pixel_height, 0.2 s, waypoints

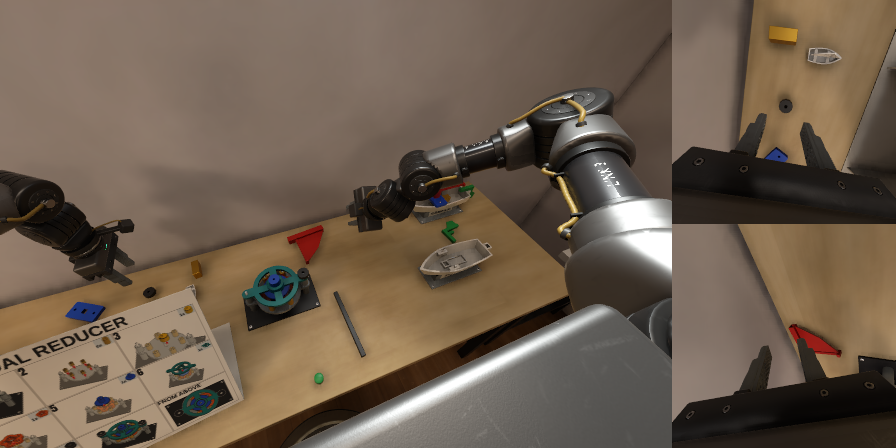R 45 557 528, -37 77 52, 12 60 -79, 37. L -533 588 358, 5 100 8, 34 6 -94, 48. Base. Camera 712, 0 75 66, 100 0 0

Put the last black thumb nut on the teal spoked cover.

R351214155500500500500 L135280079493510505500 B500500500
